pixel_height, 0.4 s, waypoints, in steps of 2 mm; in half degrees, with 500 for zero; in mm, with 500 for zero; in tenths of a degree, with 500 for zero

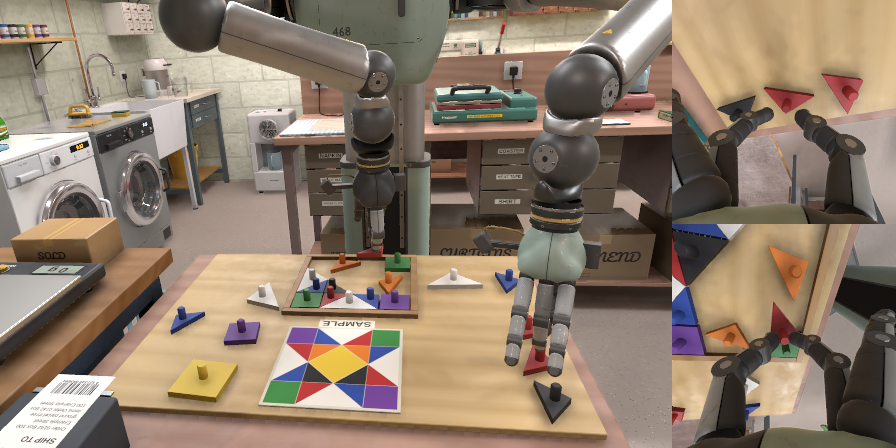R 53 371 864, 0 99 11, -7 -11 99, 9, tips 0 -14 145, 23 94 136, 0 13 147, -23 94 136. L 251 383 551, -5 99 -9, 47 11 88, 23, tips 0 21 145, 23 -102 129, 0 -19 146, -23 -102 129. Base. Camera 1243, -2 36 93, 100 6 0

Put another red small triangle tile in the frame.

R375248426500500500491t500502500i500503497m500495499r500504496 L541332430500502501501t500500500i500500500m500500500r500500500 B500500500
